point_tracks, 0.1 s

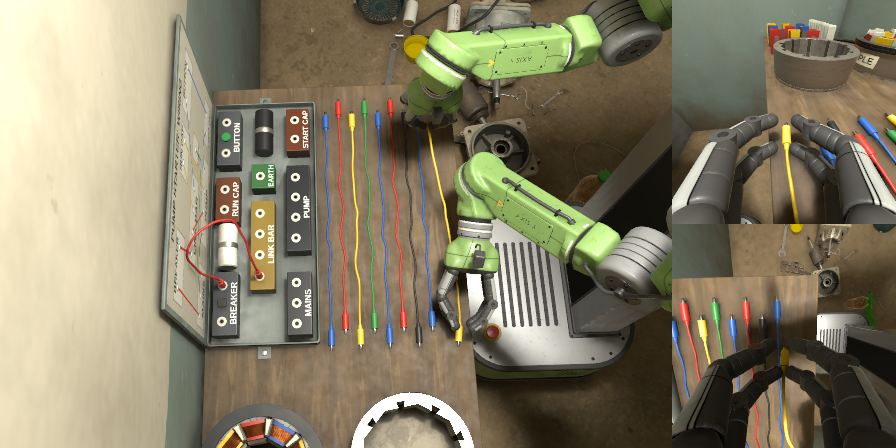R 171 -203 1333, 1 19 98, 100 -3 0, 12, tips 18 -14 147, 18 14 147, -18 8 147, -18 -9 147. L 225 172 1256, -11 99 9, -99 -11 6, 13, tips 18 15 147, 18 -14 147, -18 -15 147, -18 14 146. Base. Camera 1274, -2 -33 -94
0: (434.8, 90.6, 1.215)
1: (418.0, 114.8, 1.333)
2: (435.4, 114.1, 1.333)
3: (0.018, -0.014, 0.147)
4: (0.018, 0.014, 0.147)
5: (-0.018, 0.008, 0.147)
6: (-0.018, -0.009, 0.147)
10: (470.9, 253.2, 1.246)
11: (453.0, 319.3, 1.257)
12: (471.9, 321.6, 1.255)
13: (0.018, 0.015, 0.147)
14: (0.018, -0.014, 0.147)
15: (-0.018, -0.015, 0.147)
16: (-0.018, 0.014, 0.146)
base: (0.000, 0.000, 0.000)

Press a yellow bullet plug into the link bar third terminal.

0: (434.7, 90.5, 1.215)
1: (417.8, 114.7, 1.333)
2: (435.6, 114.1, 1.333)
4: (0.018, 0.015, 0.147)
5: (-0.017, 0.001, 0.144)
6: (-0.026, -0.001, 0.144)
10: (468.4, 251.9, 1.265)
11: (451.8, 318.3, 1.261)
12: (470.6, 320.6, 1.259)
14: (0.018, -0.014, 0.146)
15: (-0.018, -0.014, 0.147)
16: (-0.018, 0.015, 0.147)
